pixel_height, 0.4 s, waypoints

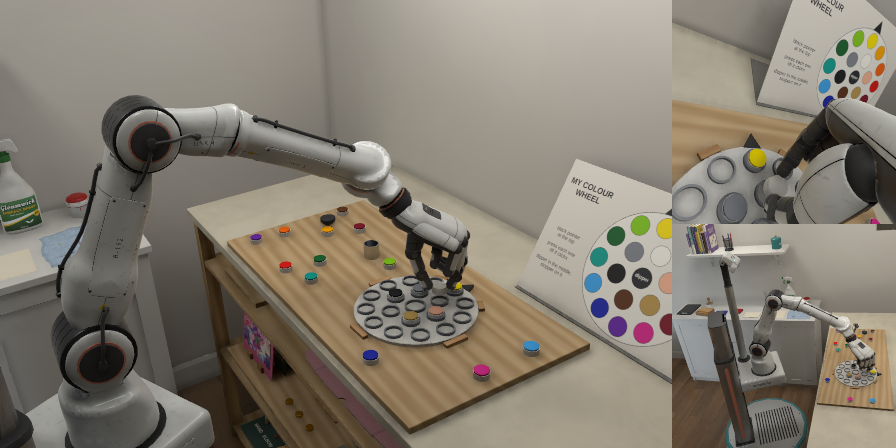R 155 733 1208, 0 100 1, 100 0 -5, 11, tips 21 44 176, 22 90 178, 9 64 88, -14 61 80, -31 59 72. Base. Camera 805, -3 44 90, 100 7 0

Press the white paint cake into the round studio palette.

R438283066498500500489t501508498i501491498m500498502r500500500l501500500 B500500500
